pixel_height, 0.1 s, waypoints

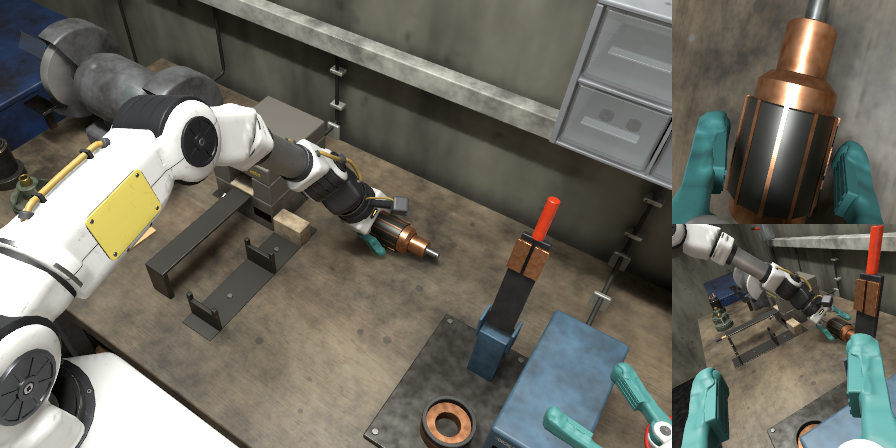R 233 511 243, -51 7 86, 86 3 51, 72. L 92 775 679, 59 80 14, -50 49 -71, 63. Camera 813, 0 75 67, 100 0 0

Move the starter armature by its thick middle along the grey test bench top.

R590398303500500500500 L387229036500500500500
